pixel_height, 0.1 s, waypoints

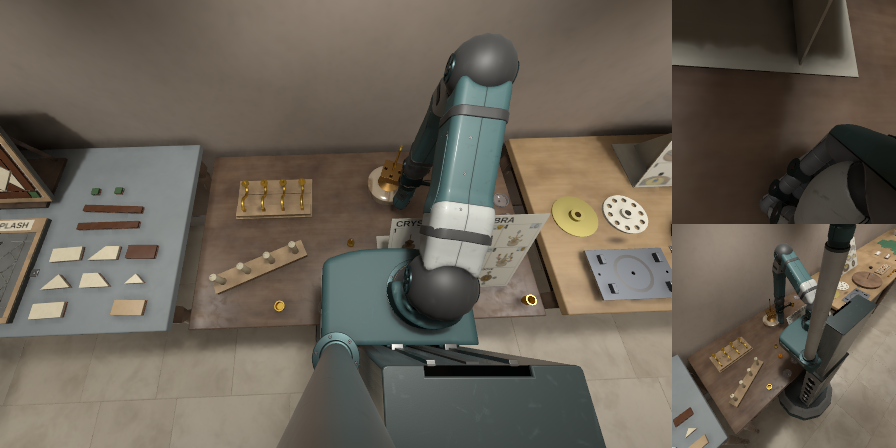R 266 876 443, 41 80 44, -55 60 -58, 0, tips 16 44 119, 23 47 124, 7 46 123. Base. Head 0 69. Camera 898, 0 93 36, 100 0 0

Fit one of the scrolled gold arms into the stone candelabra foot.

R406197023500500500500t499504497i500496499m497497499 B500500499 E500495
